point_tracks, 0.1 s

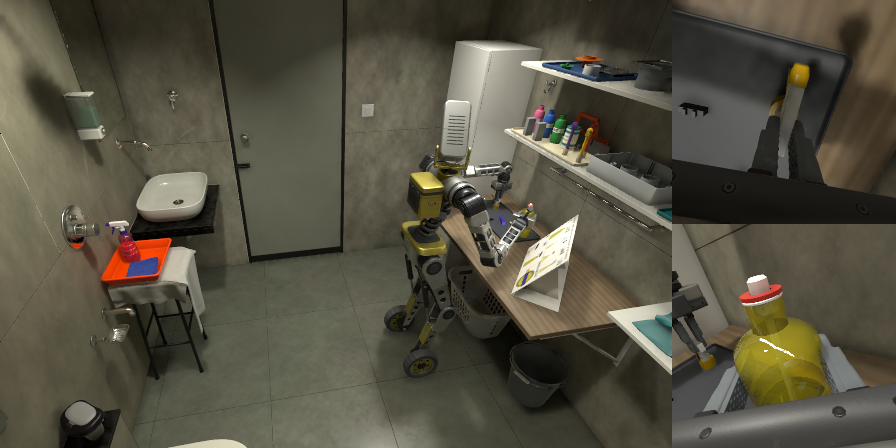R 1047 -52 2039, 62 -33 71, 78 34 -52, 61. L 998 -155 2305, 0 84 54, 98 -10 16, 11. Base. Camera 2003, 0 -84 -54
0: (521.3, 220.6, 1.953)
1: (519.4, 211.0, 2.060)
2: (534.9, 215.9, 2.018)
10: (501.7, 180.3, 2.239)
11: (499.2, 197.6, 2.307)
12: (494.7, 198.1, 2.302)
base: (0.000, 0.000, 0.000)

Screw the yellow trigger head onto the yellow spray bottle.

0: (521.4, 220.2, 1.952)
1: (520.4, 211.0, 2.056)
2: (534.0, 215.2, 2.020)
10: (502.3, 178.5, 2.232)
11: (498.9, 196.0, 2.299)
12: (496.0, 196.3, 2.296)
